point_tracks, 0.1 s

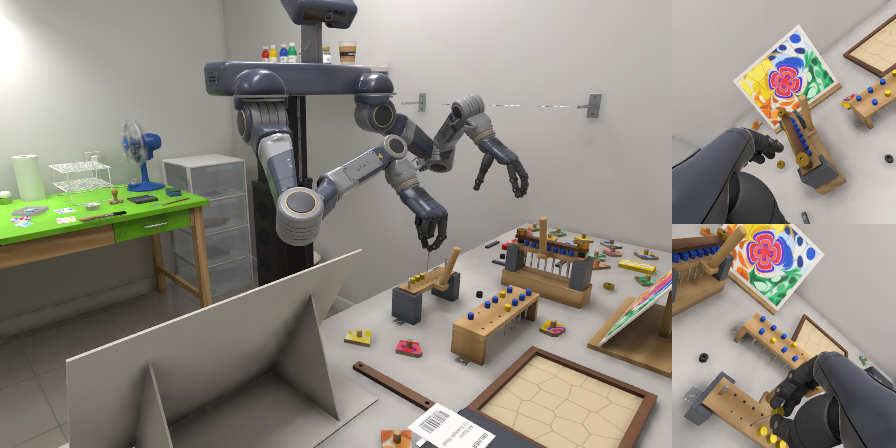R 220 48 1033, 1 96 29, 72 20 -66, 3, tips 15 38 124, 23 56 125, 6 56 125, -11 42 56, -22 42 51. L 432 -92 1170, 0 96 29, -71 -20 67, 96, tips 15 12 123, 21 -106 124, 4 -106 125, -13 -107 122, -28 -104 102. Base. Camera 509, -1 -96 -29
0: (431.0, 193.8, 0.999)
1: (424.0, 242.1, 1.041)
2: (432.3, 244.3, 1.026)
3: (0.015, 0.038, 0.124)
4: (0.023, 0.056, 0.125)
5: (0.006, 0.056, 0.125)
6: (-0.011, 0.042, 0.056)
7: (-0.022, 0.042, 0.051)
10: (501.1, 143.4, 1.135)
11: (476.2, 185.5, 1.209)
12: (517.8, 192.0, 1.131)
13: (0.015, 0.012, 0.123)
14: (0.021, -0.106, 0.124)
15: (0.004, -0.106, 0.125)
16: (-0.013, -0.107, 0.122)
17: (-0.028, -0.104, 0.102)
base: (0.000, 0.000, 0.000)

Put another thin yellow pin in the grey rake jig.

0: (430.7, 195.1, 0.997)
1: (424.2, 243.6, 1.039)
2: (431.5, 245.5, 1.025)
3: (0.015, 0.047, 0.120)
4: (0.022, 0.051, 0.123)
5: (0.006, 0.051, 0.123)
10: (501.0, 143.4, 1.135)
11: (476.2, 185.5, 1.209)
12: (517.8, 191.9, 1.131)
